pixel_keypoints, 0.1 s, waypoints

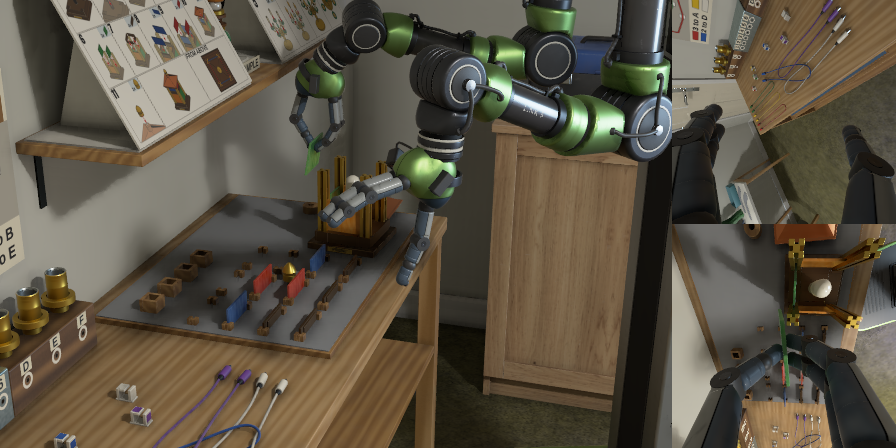R -38 -153 1901, -8 92 38, 96 18 -22, 0, tips 0 -8 145, 12 9 147, -12 8 147. L 44 28 1329, -63 77 -2, 64 54 55, 126, tips 0 75 145, 12 -74 147, -12 -74 147. Base. Camera 790, 0 -93 -37

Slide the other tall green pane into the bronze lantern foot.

R531264512523359509534360508t500509496i500493497m500492497 L591423500567573500497485500 B500501500
